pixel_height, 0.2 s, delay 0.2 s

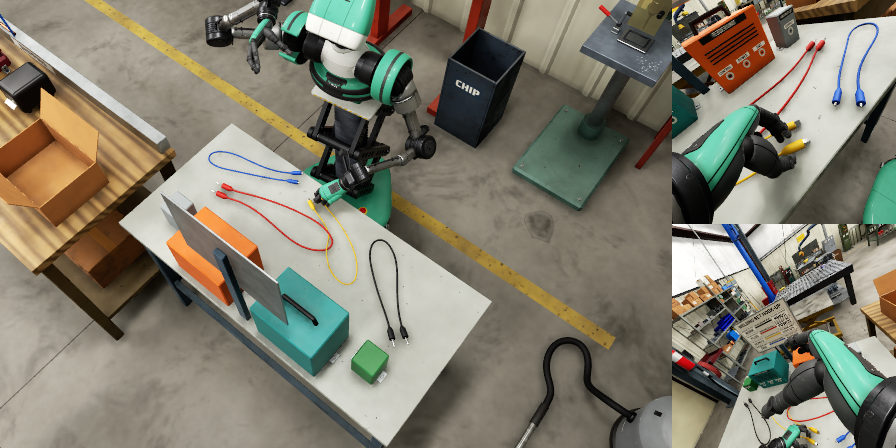R -210 1320 1332, 52 36 -77, -82 -3 -57, 96, tips 15 -12 123, 21 106 124, 4 106 125, -13 107 122, -28 104 102. L -62 1892 1182, -17 96 22, 89 5 44, 26, tips 15 -26 124, 23 -67 125, 6 -67 125, -10 -40 66, -22 -39 60. Base. Camera 1936, -1 87 49, 100 1 0

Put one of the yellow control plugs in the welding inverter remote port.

R273058616 L323198019499500499501t500500500i500500500m500500500r500500500l500500499
